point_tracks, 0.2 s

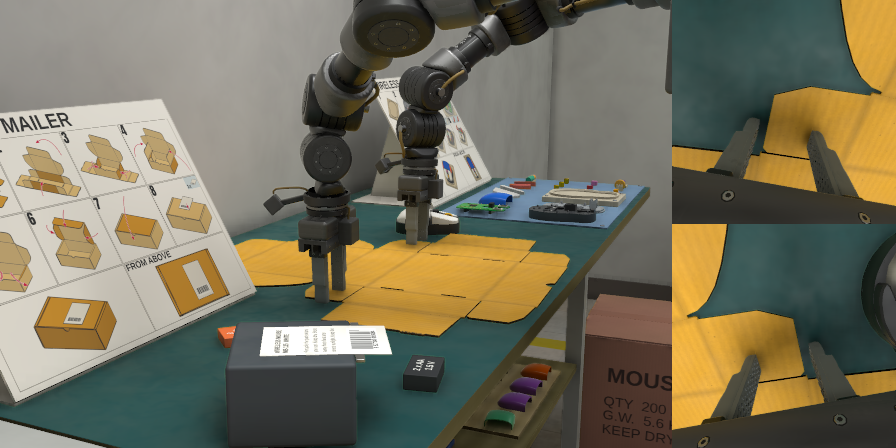R 158 24 1659, -2 99 14, 42 -12 90, 50. L -8 99 1309, 3 96 26, 42 -25 87, 50. Base. Camera 379, -1 -98 -20
0: (418.2, 173.7, 1.642)
1: (409.8, 237.7, 1.628)
2: (421.9, 232.9, 1.691)
10: (326.6, 212.0, 1.278)
11: (338.9, 280.5, 1.340)
12: (319.6, 295.0, 1.279)
base: (0.000, 0.000, 0.000)

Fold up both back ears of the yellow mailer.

0: (418.2, 174.9, 1.643)
1: (409.9, 238.8, 1.629)
2: (421.9, 233.9, 1.692)
10: (326.4, 213.2, 1.278)
11: (338.7, 281.7, 1.340)
12: (319.4, 296.2, 1.279)
